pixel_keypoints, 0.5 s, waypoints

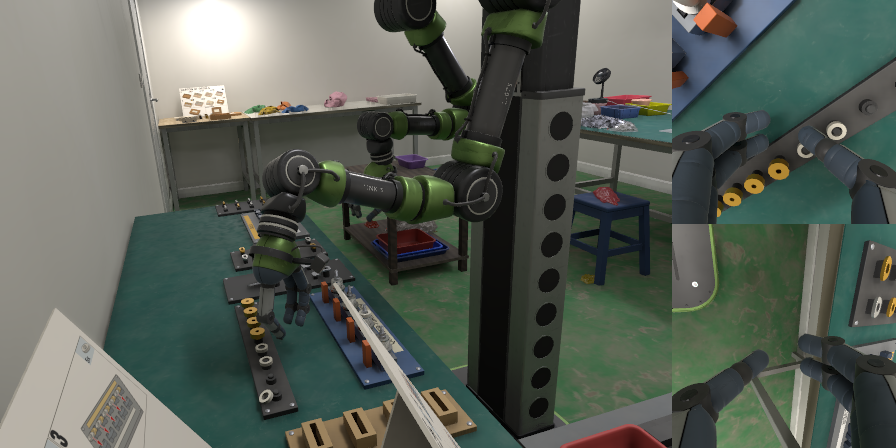R 76 -28 1356, -37 93 8, -81 -28 -52, 26, tips 0 -22 145, 12 21 147, -12 21 147. L -79 159 806, 10 93 36, -45 37 -82, 24, tips 0 21 145, 12 -20 146, -12 -20 146. Base. Camera 450, -6 -95 -31

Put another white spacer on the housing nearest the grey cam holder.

R543421500532486498521480501i500500500m500500500 L410560497412670502431653490t500499500i500500500m500499500 B500500500
